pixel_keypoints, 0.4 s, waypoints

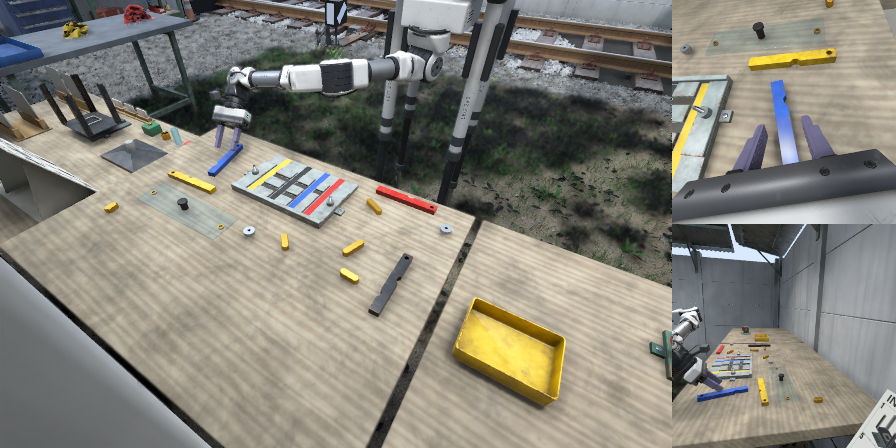R -366 -260 1079, -22 98 0, -95 -21 22, 48. Base. Camera 615, 0 -72 -70

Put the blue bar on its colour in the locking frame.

R396343505399398506381393506
